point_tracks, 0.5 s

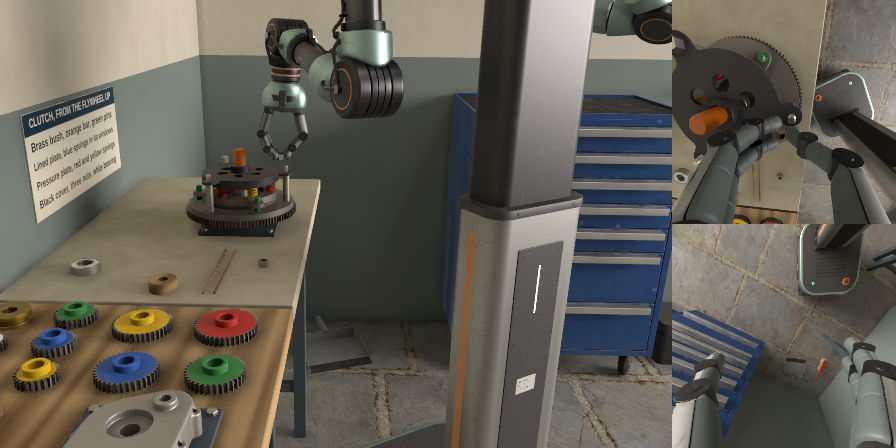R 419 -292 1563, -1 95 33, -88 15 -46, 126, tips 0 -75 146, 12 74 147, -12 74 147. L -114 -152 1335, -8 94 33, 100 8 0, 5, tips 0 11 144, 12 -11 146, -12 -12 146. Base. Camera 455, 1 -95 -32
0: (509.5, 54.6, 1.524)
1: (526.6, 102.9, 1.596)
2: (481.9, 106.7, 1.530)
3: (0.000, -0.075, 0.146)
4: (0.012, 0.074, 0.147)
5: (-0.012, 0.074, 0.147)
10: (283.6, 93.7, 1.295)
11: (286.7, 151.6, 1.335)
12: (274.9, 150.6, 1.335)
13: (0.000, 0.011, 0.144)
14: (0.012, -0.011, 0.146)
15: (-0.012, -0.012, 0.146)
base: (0.000, 0.000, 0.000)

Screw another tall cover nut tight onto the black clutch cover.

0: (509.3, 54.6, 1.524)
1: (526.4, 102.9, 1.596)
2: (481.7, 106.8, 1.530)
10: (287.7, 97.5, 1.303)
11: (289.4, 155.0, 1.341)
12: (280.0, 154.2, 1.341)
13: (0.000, -0.001, 0.139)
14: (0.012, -0.001, 0.142)
15: (-0.012, -0.002, 0.142)
